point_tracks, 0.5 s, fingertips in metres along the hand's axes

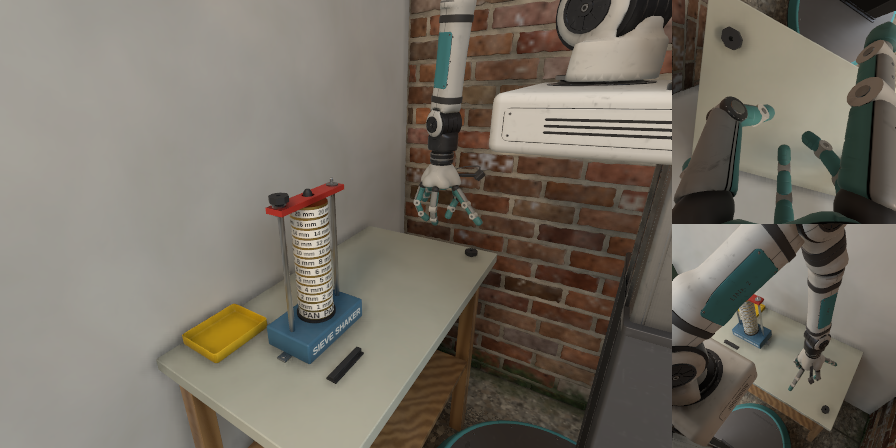R 285 -21 1042, 5 93 36, -91 19 -37, 48, tips 0 -32 146, 111 -36 131, 19 26 146, -19 26 147, -113 -37 129. Base. Camera 543, -4 -93 -37
0: (439.9, 173.0, 0.999)
1: (447.3, 213.1, 1.055)
2: (427.6, 217.6, 1.030)
3 thumb: (0.000, -0.032, 0.146)
4 index: (0.111, -0.036, 0.131)
5 middle: (0.019, 0.026, 0.146)
6 ring: (-0.019, 0.026, 0.147)
7 little: (-0.113, -0.037, 0.129)
base: (0.000, 0.000, 0.000)

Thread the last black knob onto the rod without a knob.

0: (464.5, 191.5, 1.071)
1: (466.9, 226.9, 1.136)
2: (455.2, 233.7, 1.094)
4 index: (0.113, -0.036, 0.129)
7 little: (-0.112, -0.037, 0.130)
